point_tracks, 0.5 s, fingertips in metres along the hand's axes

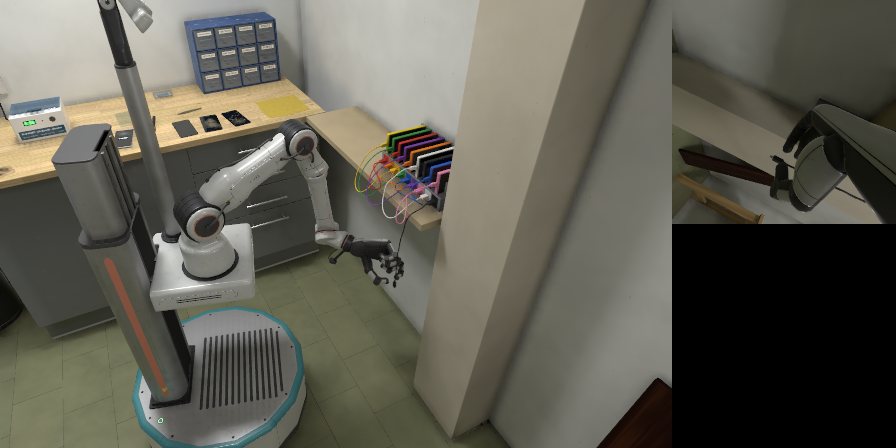R 199 199 1543, 46 74 -50, 88 -27 40, 10, tips 24 44 154, 25 89 157, 9 62 105, -14 57 94, -30 56 84. Base. Camera 1728, -1 -79 -61
0: (375.1, 253.7, 1.603)
1: (388.8, 281.8, 1.537)
2: (396.1, 279.0, 1.549)
3 thumb: (0.024, 0.044, 0.154)
4 index: (0.025, 0.089, 0.157)
5 middle: (0.009, 0.062, 0.105)
6 ring: (-0.014, 0.057, 0.094)
7 little: (-0.030, 0.056, 0.084)
base: (0.000, 0.000, 0.000)

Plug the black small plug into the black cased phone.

0: (377.2, 255.9, 1.594)
1: (391.4, 284.2, 1.528)
2: (398.6, 281.3, 1.541)
4 index: (0.024, 0.089, 0.157)
6 ring: (-0.014, 0.057, 0.093)
